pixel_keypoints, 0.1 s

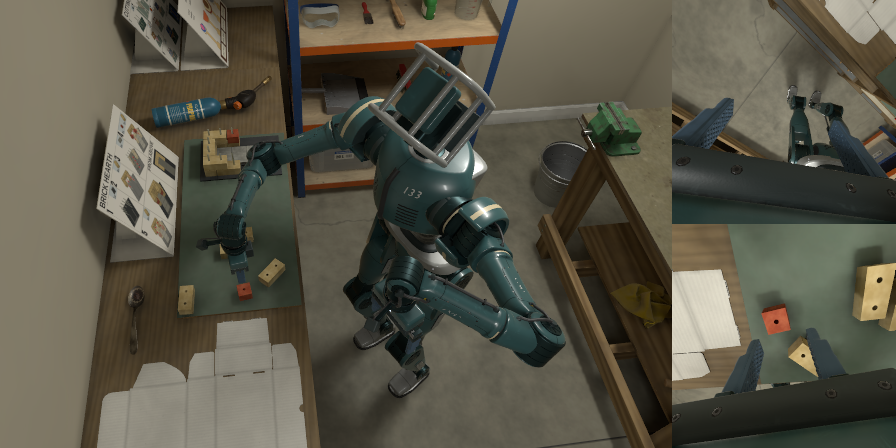R -271 131 1579, -3 59 80, -27 -78 57, 50. L 123 221 1209, -2 59 80, -56 -67 48, 110. Base. Camera 1478, 2 -59 -80

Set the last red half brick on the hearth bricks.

R399538496406589495401558496 L562610500 B500500500
